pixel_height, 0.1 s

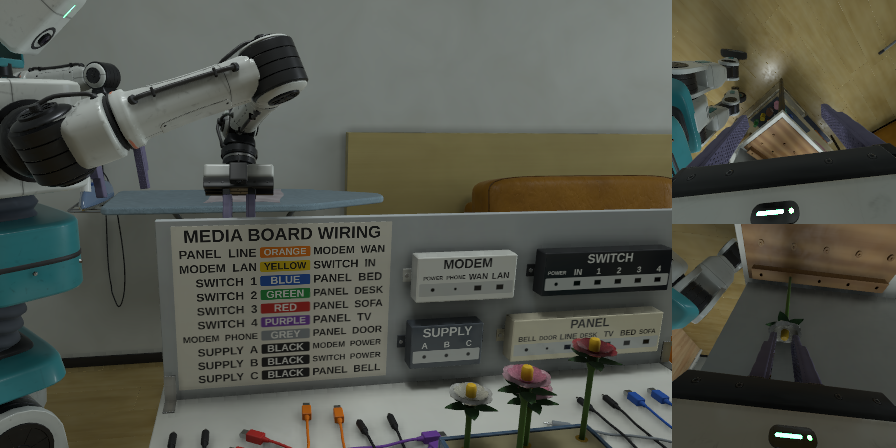R -171 281 958, 7 85 -52, 99 0 13, 26. L -498 224 1281, 14 99 -6, 39 0 92, 128. Base. Camera 538, 0 23 97, 100 -2 0

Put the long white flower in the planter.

R238251257500500500474 B500500500
